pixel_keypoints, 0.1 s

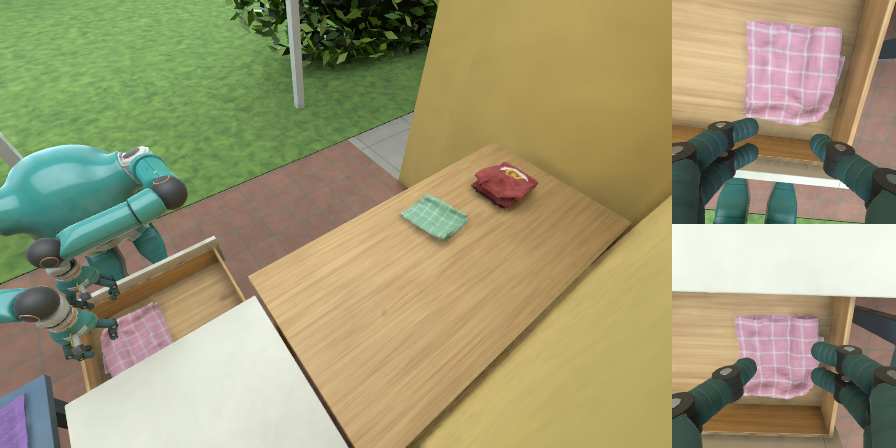R -629 318 842, -1 64 77, -76 49 -43, 44, tips 0 -31 146, 12 30 147, -12 30 147. L -689 221 924, -3 65 76, -76 48 -44, 41, tips 0 30 145, 12 -28 147, -12 -28 146. Base. Camera 1763, 2 -65 -76

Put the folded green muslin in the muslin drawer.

R237649501278665500252688500t500500500i500500500m500500500 L241579500256618502276603498t500500500i500500500m500500500 B500507501
